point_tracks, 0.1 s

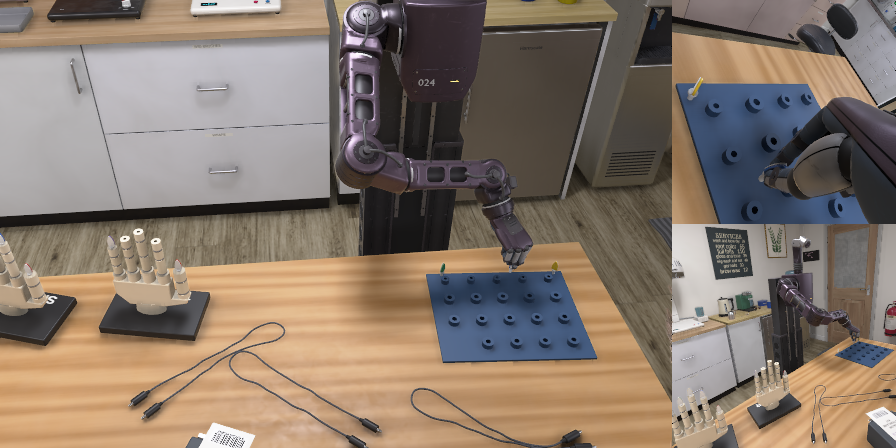R 373 82 1401, 0 78 63, 59 51 -63, 0, tips 13 33 105, 14 45 106, 6 37 56, -8 34 50, -17 34 45. Base. Camera 1877, 0 -77 -63
0: (521.6, 217.2, 1.326)
1: (508.0, 259.0, 1.408)
2: (515.2, 264.2, 1.395)
3: (0.013, 0.033, 0.105)
4: (0.014, 0.045, 0.106)
5: (0.006, 0.037, 0.056)
6: (-0.008, 0.034, 0.050)
7: (-0.017, 0.034, 0.045)
base: (0.000, 0.000, 0.000)

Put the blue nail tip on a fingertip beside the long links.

0: (496.1, 212.9, 1.305)
1: (483.7, 255.2, 1.388)
2: (490.6, 260.5, 1.376)
3: (0.014, 0.041, 0.103)
4: (0.015, 0.038, 0.104)
5: (0.006, 0.037, 0.057)
6: (-0.009, 0.035, 0.050)
7: (-0.017, 0.034, 0.044)
